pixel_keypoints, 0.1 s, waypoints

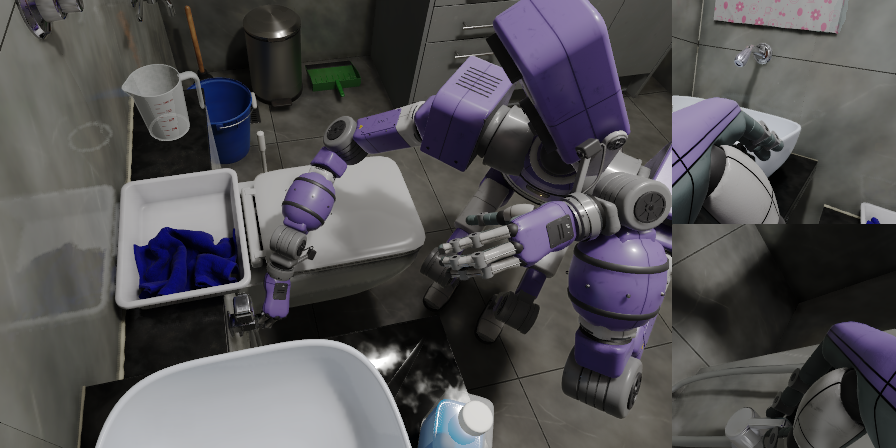R -179 235 1167, -51 52 69, 18 84 -50, 5, tips 15 33 125, 21 54 126, 4 54 126, -13 50 122. L 175 16 635, -80 11 58, 51 -37 78, 96, tips 15 12 123, 21 -106 124, 4 -106 125, -13 -107 122. Camera 1466, 4 -58 -81

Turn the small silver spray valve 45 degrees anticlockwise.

R449607501429629499430639503t505541478i498476488m501490494r500497500 L717501501636493501611541500
